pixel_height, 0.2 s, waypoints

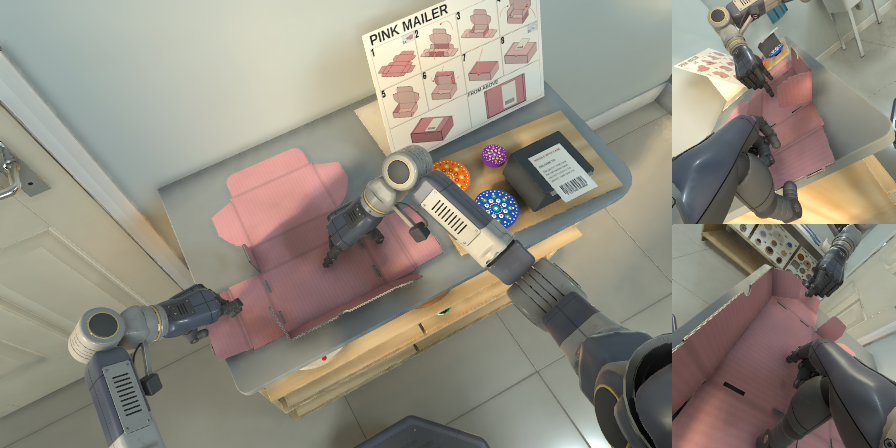R -19 902 400, -2 100 0, -91 -1 -42, 72, tips 15 -14 121, 15 102 125, 6 44 75, -10 40 66, -22 39 60. L -267 902 258, 16 98 11, -84 19 -51, 30, tips 16 -15 108, 16 -77 108, 6 -44 74, -10 -40 66, -22 -39 60. Base. Camera 915, -5 89 46, 100 6 0

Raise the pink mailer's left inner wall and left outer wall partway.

R352254000499500498485t497506501i501489502m500500500r500500500l500500500 L221320023499500500497t501497498i500501499m500500500r500500500l500500499 B501500500
